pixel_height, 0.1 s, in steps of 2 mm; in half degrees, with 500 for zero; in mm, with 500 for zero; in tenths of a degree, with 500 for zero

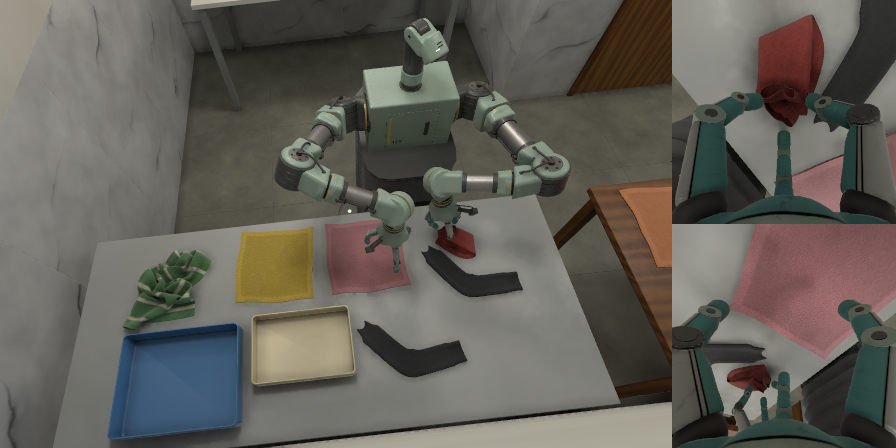R 108 1110 514, 0 100 0, -17 0 98, 129, tips 0 -73 147, 63 36 147, -63 36 147. L 305 1163 608, 25 96 -11, 11 -15 -98, 55, tips 0 36 146, 30 -18 146, -31 -18 147. Base. Camera 2029, -5 88 48, 100 5 0

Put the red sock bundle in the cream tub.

R389247459500500500501i500500500m500500500 L448223445502500504501t500500500i500500500m499500500 B500500500
